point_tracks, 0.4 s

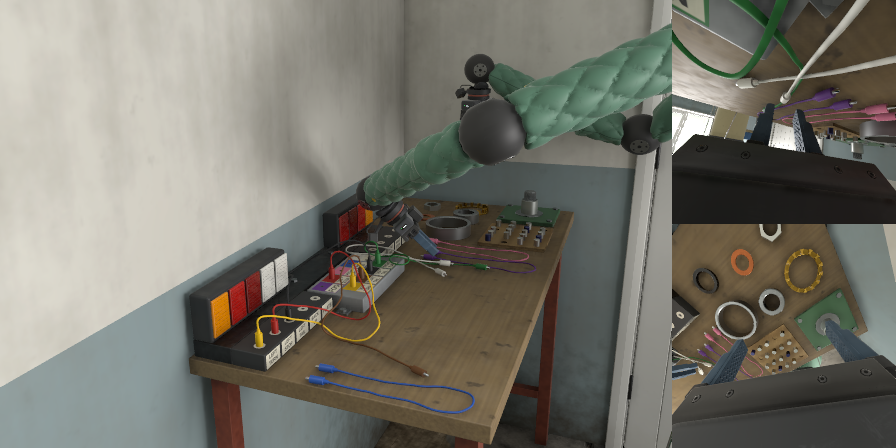R 429 -257 1962, 3 95 30, 74 -22 63, 110. L 244 61 1646, 72 66 19, 2 -30 95, 28. Camera 604, -3 -95 -30
0: (477.5, 98.4, 1.927)
1: (463.1, 141.4, 1.921)
2: (488.9, 135.4, 2.003)
10: (397.5, 215.7, 1.623)
11: (429.7, 243.9, 1.668)
12: (431.9, 250.2, 1.623)

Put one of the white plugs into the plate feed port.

0: (477.5, 98.3, 1.926)
1: (463.2, 141.3, 1.920)
2: (488.9, 135.3, 2.003)
10: (410.8, 217.3, 1.628)
11: (438.0, 250.3, 1.671)
12: (439.6, 255.7, 1.633)
